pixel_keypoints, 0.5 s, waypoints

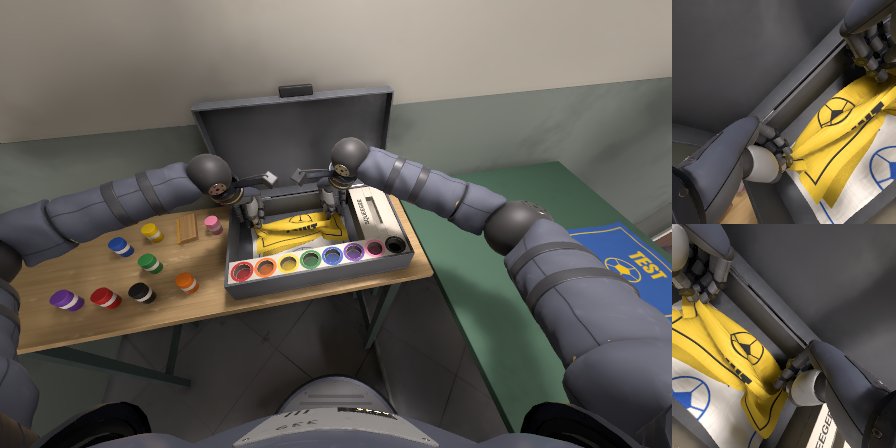R -16 -28 671, 6 79 61, -38 -55 74, 0, tips 9 52 119, 20 43 123, 4 64 127, -12 50 122, -27 52 109. L -204 1 650, 5 79 61, 1 61 -79, 0, tips 17 -46 122, 21 -58 125, 4 -51 124, -13 -51 122, -27 -53 109. Base. Head 0 52. Camera 559, 0 -62 -79

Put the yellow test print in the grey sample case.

R490422506494485504492479504t511521488i499487493m501487494r500499500l500500500 L409437504421504499424494508t503471483i499518493m500507496r500499500l500500500 B500500500 E499500
